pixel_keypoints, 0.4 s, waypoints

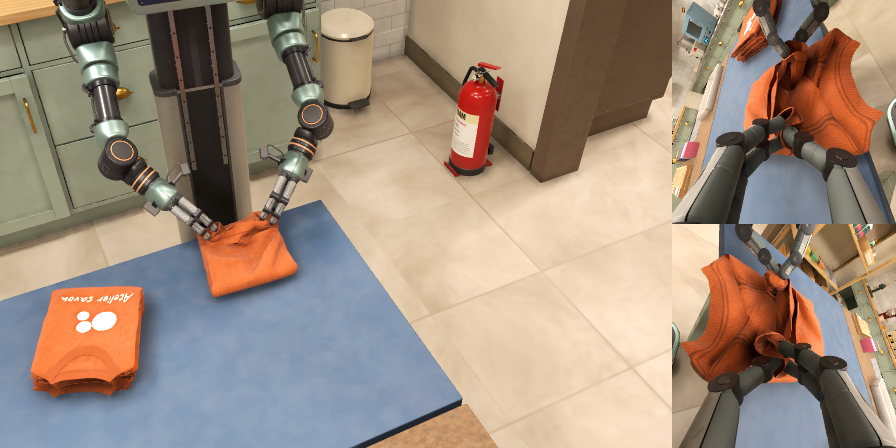R -270 13 1604, 77 63 13, 22 -8 -97, 0, tips 0 -10 145, 12 2 147, -12 4 146. L -143 -18 1638, -42 89 -17, -22 7 97, 0, tips 0 7 145, 12 -6 148, -12 -6 147. Base. Camera 1162, 1 -73 -68

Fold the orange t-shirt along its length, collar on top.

R326454502371507501372506501t500514493i500488494m500489495 L457415500432489501433487497t500486493i500514494m500512494 B500500500
